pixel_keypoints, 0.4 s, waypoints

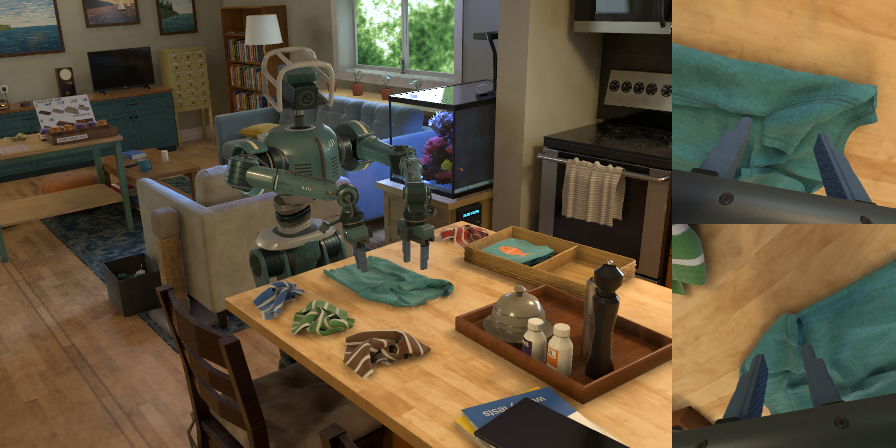R 75 120 1896, 21 96 21, -23 -16 96, 34. L 231 110 1944, 4 94 33, 58 25 -77, 62. Base. Camera 843, -5 -94 -33

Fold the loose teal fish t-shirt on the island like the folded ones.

R517517509528580509523574509 L576514500584578498565565498 B500500500
